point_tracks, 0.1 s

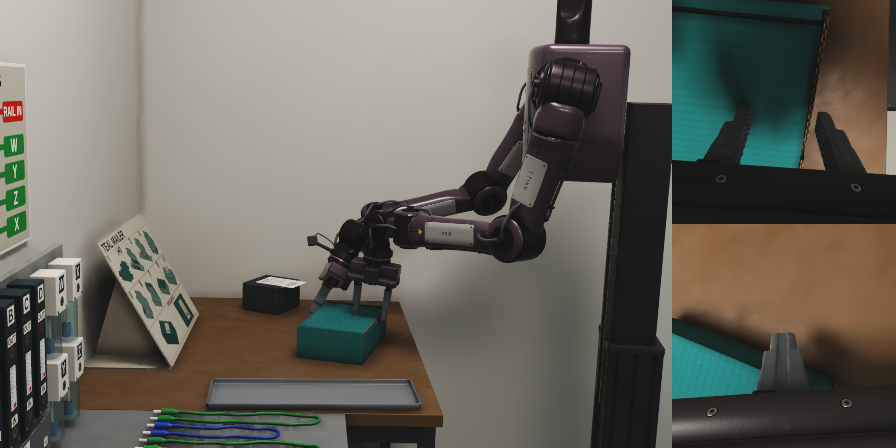R -53 207 2003, -49 86 -13, -14 8 99, 0. L 79 205 1925, -12 98 19, 96 16 -25, 56. Base. Camera 589, 3 -99 -16
0: (337.3, 265.4, 2.019)
1: (313.4, 308.6, 1.993)
2: (312.5, 308.4, 2.012)
10: (375.5, 261.4, 1.902)
11: (384.9, 314.4, 1.915)
12: (353.2, 308.3, 1.934)
base: (0.000, 0.000, 0.000)

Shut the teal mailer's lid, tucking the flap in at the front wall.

0: (337.2, 262.9, 2.022)
1: (313.3, 306.0, 1.996)
2: (312.4, 305.8, 2.015)
10: (375.2, 259.4, 1.901)
11: (385.0, 312.4, 1.914)
12: (353.4, 306.6, 1.933)
